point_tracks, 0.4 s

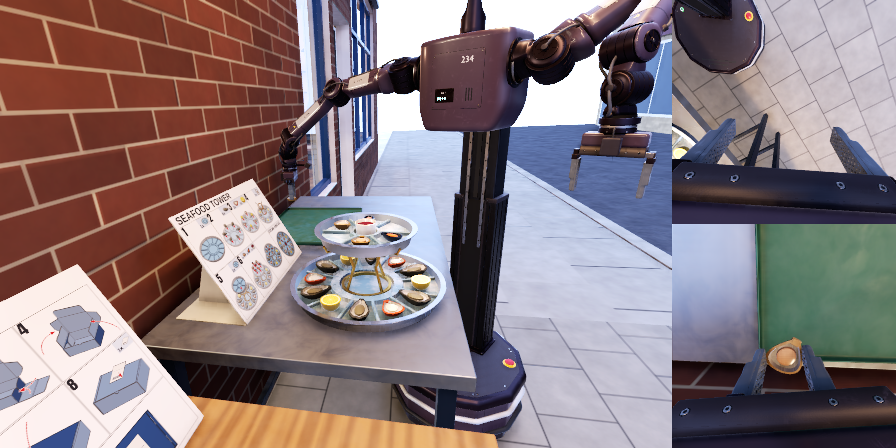R -206 -134 1637, 5 95 32, -5 32 -94, 41. L 596 -79 765, 5 94 33, 69 20 -69, 110. Base. Camera 482, -5 -94 -33
0: (289.2, 169.7, 1.599)
1: (292.6, 193.3, 1.666)
2: (290.5, 196.4, 1.609)
10: (615.6, 131.7, 0.726)
11: (642.3, 191.5, 0.720)
12: (569.8, 183.8, 0.810)
base: (0.000, 0.000, 0.000)

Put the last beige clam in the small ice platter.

0: (290.5, 169.3, 1.578)
1: (293.2, 193.3, 1.643)
2: (292.5, 196.3, 1.590)
10: (615.7, 131.6, 0.726)
11: (642.4, 191.5, 0.720)
12: (569.9, 183.8, 0.810)
